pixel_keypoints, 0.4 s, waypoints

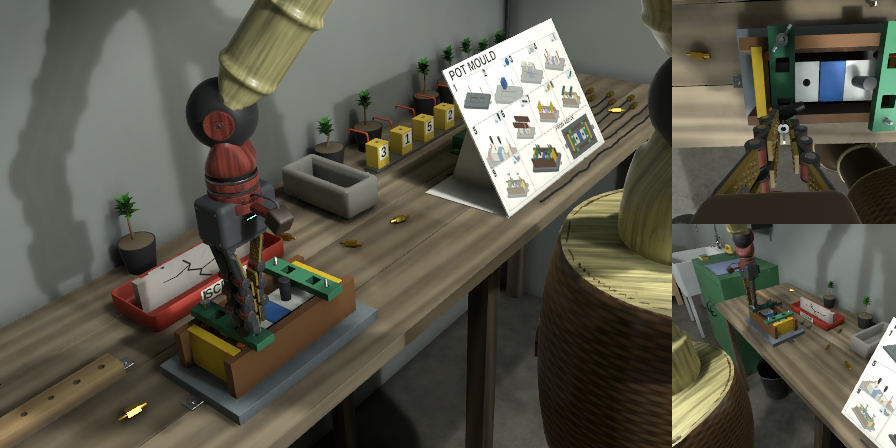R -112 115 977, 6 87 49, 65 -40 64, 11. Camera 693, -7 -87 -49

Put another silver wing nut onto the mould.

R404506498410630502421619494
